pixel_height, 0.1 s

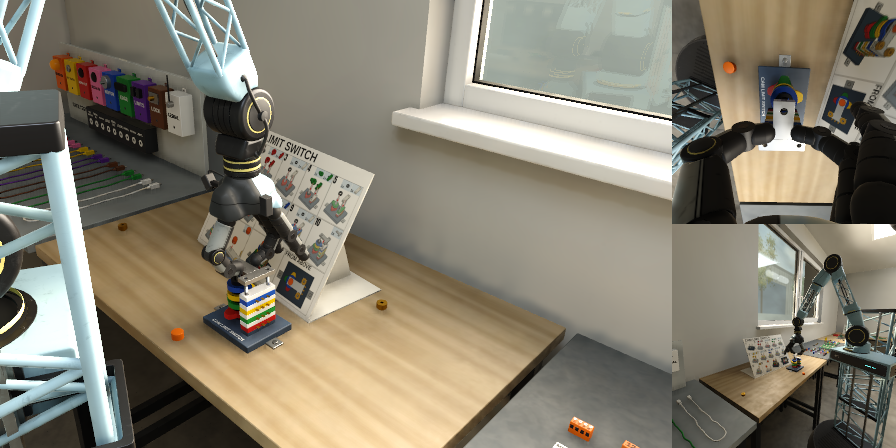R -138 509 888, 1 100 0, 69 -1 72, 18, tips 0 -23 158, 30 95 176, 0 18 160, -30 106 172. Camera 636, 1 43 90, 100 -3 0

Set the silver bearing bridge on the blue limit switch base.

R247267125500499499485t500504498i500500500m500493497r500502498
